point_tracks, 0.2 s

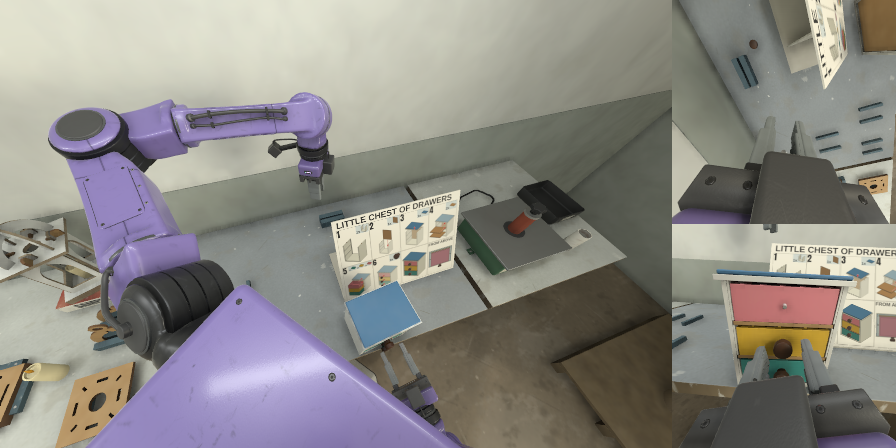R 153 342 597, -38 -75 54, 90 -43 2, 44. L -51 -91 610, 0 58 82, -21 80 -56, 24. Base. Camera 771, 0 -58 -82
0: (418.4, 405.1, 0.532)
1: (381.6, 356.8, 0.596)
2: (403.2, 346.1, 0.598)
10: (312.5, 153.1, 0.512)
11: (314.2, 195.6, 0.598)
12: (318.3, 184.1, 0.623)
base: (0.000, 0.000, 0.000)

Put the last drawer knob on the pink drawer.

0: (439.0, 415.7, 0.498)
1: (397.0, 364.1, 0.573)
2: (419.0, 352.1, 0.569)
10: (312.7, 153.2, 0.511)
11: (314.3, 195.7, 0.597)
12: (318.4, 184.2, 0.622)
base: (0.000, 0.000, -0.001)
